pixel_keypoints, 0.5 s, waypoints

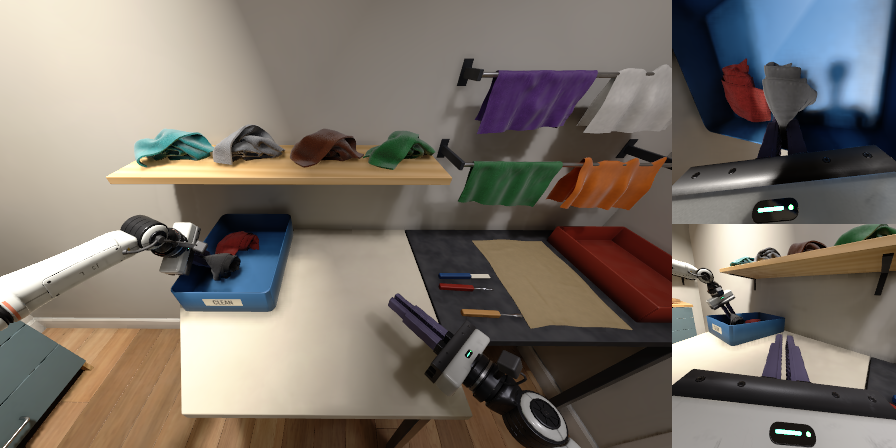R 136 175 499, -63 -48 61, 77 -33 54, 7. L -397 119 707, 1 39 92, 0 92 -39, 9. Base. Head 0 38. Camera 576, 0 -79 -61

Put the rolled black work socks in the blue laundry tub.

R609681500555621496564610504 L348552483371570488373561483
